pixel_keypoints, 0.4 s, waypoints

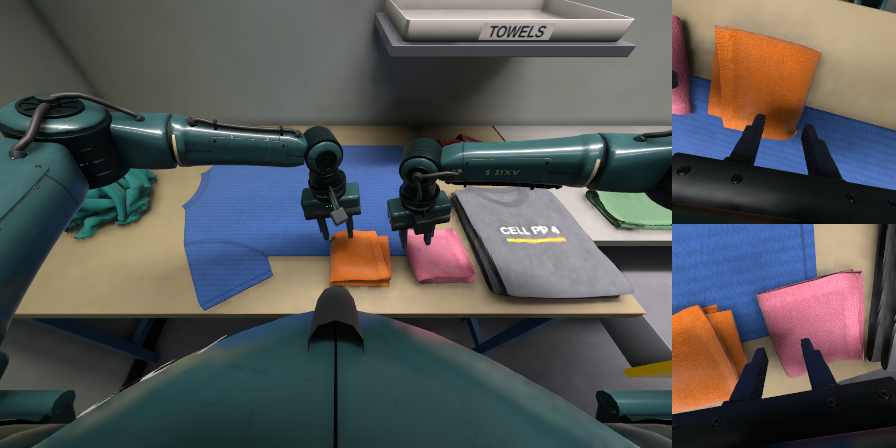R 179 37 541, 20 66 73, 98 -17 -12, 41. L 5 20 544, 14 67 72, -99 10 10, 44. Base. Head 0 50. Camera 1306, 0 -64 -77

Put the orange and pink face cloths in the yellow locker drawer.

R580469531564531517591524520 L486477488485535492510531489 B500500500
